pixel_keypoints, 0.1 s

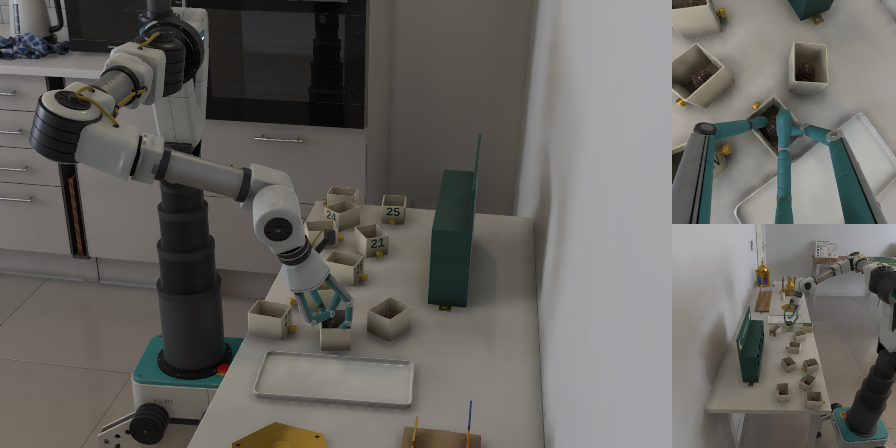R 0 199 1575, 33 73 60, 37 48 -79, 42, tips 0 -35 199, 4 3 198, 37 -21 137. Base. Camera 879, 0 -91 -42

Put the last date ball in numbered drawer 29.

R476593500493646499504671502t500506499i498492498m500500500
